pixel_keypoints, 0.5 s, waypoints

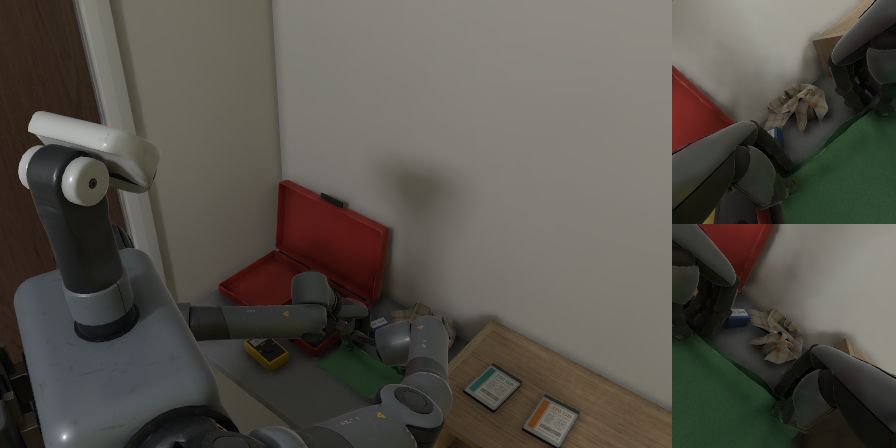R 161 322 1334, 0 82 58, 61 -45 65, 11, tips 17 33 124, 25 60 126, 6 61 124, -14 60 121. L 43 266 1420, 5 85 53, -72 40 -57, 12, tips 17 -32 123, 25 -60 125, 6 -62 125, -14 -60 122. Base. Camera 1855, 0 -82 -57

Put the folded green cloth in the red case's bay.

R575635453567709452576690458t500496500i501505499m500504500r499506500 L518590475512658478528649475t500504500i501494499m500496500r499494499 B500500500
